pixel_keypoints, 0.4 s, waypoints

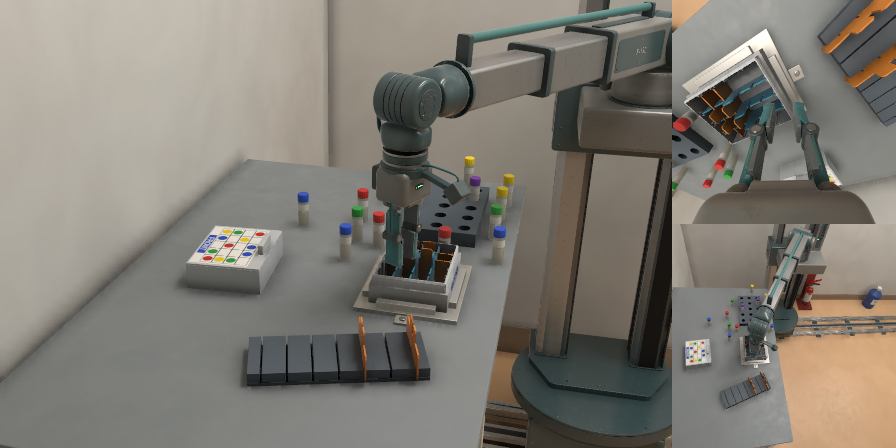R 96 40 1199, 0 91 42, -66 31 -69, 22. Base. Camera 635, 0 -91 -41

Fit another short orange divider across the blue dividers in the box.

R536472409549592404519597420
